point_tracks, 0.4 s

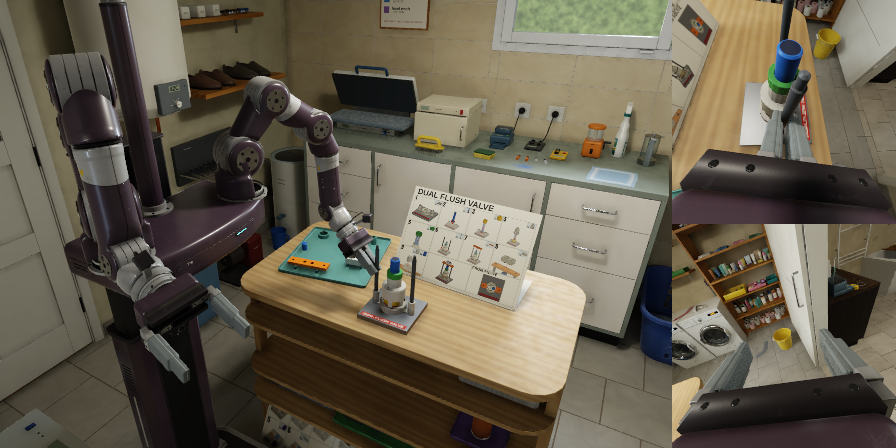R -174 176 693, 73 54 -41, -66 43 -61, 94. L 114 135 1454, 57 81 -13, -65 35 -67, 11. Base. Camera 1746, -1 -89 -45
0: (162.4, 296.0, 0.742)
1: (243.5, 324.7, 0.728)
2: (177.8, 372.1, 0.658)
10: (350.0, 235.6, 1.470)
11: (370.3, 270.4, 1.444)
12: (376.4, 266.2, 1.465)
base: (0.000, 0.000, 0.000)

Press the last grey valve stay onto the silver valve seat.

0: (160.6, 296.1, 0.741)
1: (241.8, 324.9, 0.727)
2: (175.7, 372.3, 0.657)
10: (350.0, 239.3, 1.473)
11: (370.8, 273.7, 1.451)
12: (374.9, 270.9, 1.465)
